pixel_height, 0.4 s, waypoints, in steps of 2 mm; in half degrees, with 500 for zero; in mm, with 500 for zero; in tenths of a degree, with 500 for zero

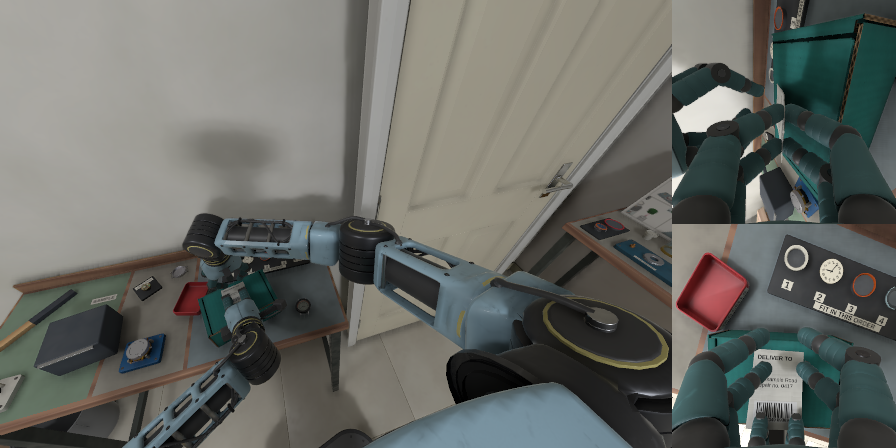R -285 556 371, -17 96 23, 80 0 60, 24, tips 18 -20 131, 19 20 131, -19 20 131, -19 -20 131. L -242 566 302, -48 50 72, 27 87 -42, 0, tips 19 6 130, 19 -6 130, -19 -8 130, -19 4 130. Base. Camera 1519, 0 70 72, 100 0 0

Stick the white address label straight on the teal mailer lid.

R230283469500500500501t500500500i500500500m500500500r500500500 L239300476500500500500t500493496i500515493m500513493r500486493 B500500500
